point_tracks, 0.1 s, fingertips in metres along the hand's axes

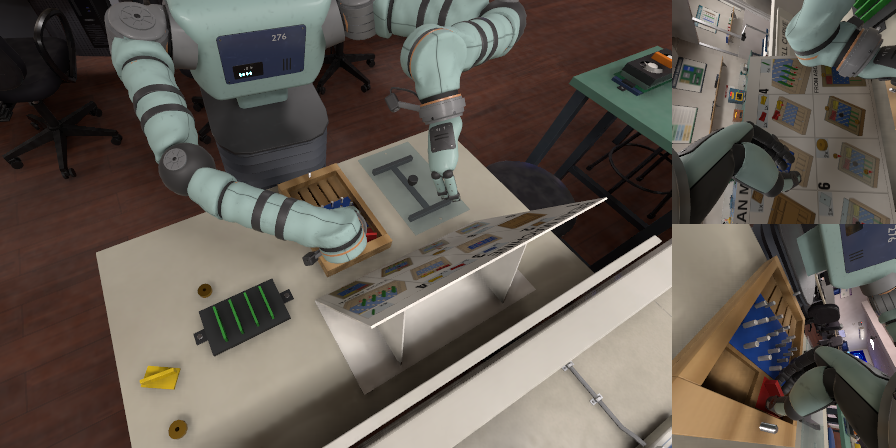R 50 23 741, 37 48 80, -9 -84 54, 14, tips 13 26 105, 18 53 105, 4 51 104. L 188 -59 566, 43 55 71, 14 -82 55, 11, tips 13 -27 104, 18 -50 105, 4 -51 105. Base. Camera 653, 4 -56 -83
0: (337.9, 205.1, 0.645)
1: (358.9, 240.6, 0.732)
2: (357.0, 227.2, 0.750)
3 thumb: (0.013, 0.026, 0.105)
4 index: (0.018, 0.053, 0.105)
5 middle: (0.004, 0.051, 0.104)
10: (432.3, 133.8, 0.480)
11: (448.2, 180.4, 0.574)
12: (448.9, 194.7, 0.557)
13 thumb: (0.013, -0.027, 0.104)
14 index: (0.018, -0.050, 0.105)
15 middle: (0.004, -0.051, 0.105)
base: (0.000, 0.000, 0.000)

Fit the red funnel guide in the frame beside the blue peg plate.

0: (338.0, 204.8, 0.646)
1: (359.0, 240.6, 0.732)
2: (357.0, 226.5, 0.751)
3 thumb: (0.012, 0.025, 0.105)
4 index: (0.018, 0.054, 0.106)
5 middle: (0.004, 0.055, 0.106)
10: (432.2, 133.7, 0.480)
11: (448.2, 180.9, 0.574)
12: (448.9, 194.1, 0.558)
13 thumb: (0.013, -0.026, 0.104)
14 index: (0.018, -0.052, 0.105)
15 middle: (0.004, -0.052, 0.105)
